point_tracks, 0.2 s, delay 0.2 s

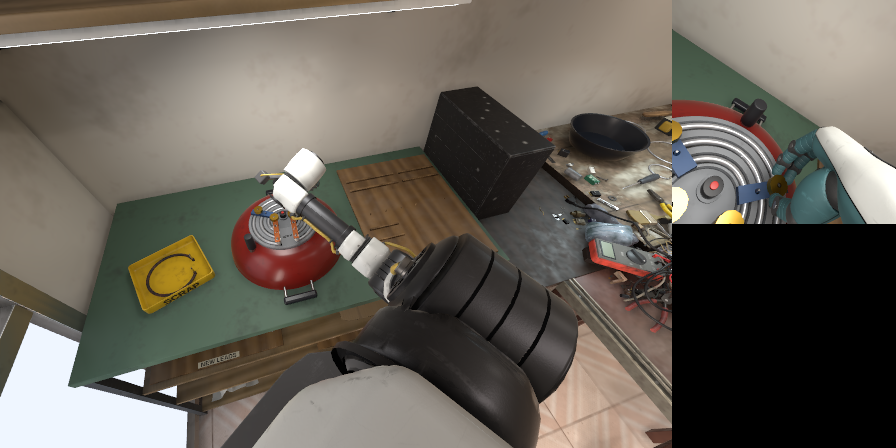R -98 -76 833, 0 63 77, -15 -76 63, 16, tips 14 31 124, 24 63 125, 6 61 125, -10 42 56, -22 42 51. Base. Head -51 51. Camera 732, 0 -63 -78
0: (298.2, 165.9, 0.741)
1: (302.7, 202.1, 0.822)
2: (301.7, 193.5, 0.845)
3: (0.014, 0.031, 0.124)
4: (0.024, 0.063, 0.125)
5: (0.006, 0.061, 0.125)
6: (-0.010, 0.042, 0.056)
7: (-0.022, 0.042, 0.051)
base: (0.000, 0.000, 0.000)
head: (-0.890, 0.888)

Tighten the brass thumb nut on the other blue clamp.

0: (297.6, 165.8, 0.740)
1: (299.3, 199.5, 0.828)
2: (304.6, 195.8, 0.838)
3: (0.017, 0.042, 0.121)
4: (0.023, 0.056, 0.124)
5: (0.006, 0.056, 0.123)
6: (-0.011, 0.042, 0.056)
7: (-0.021, 0.041, 0.051)
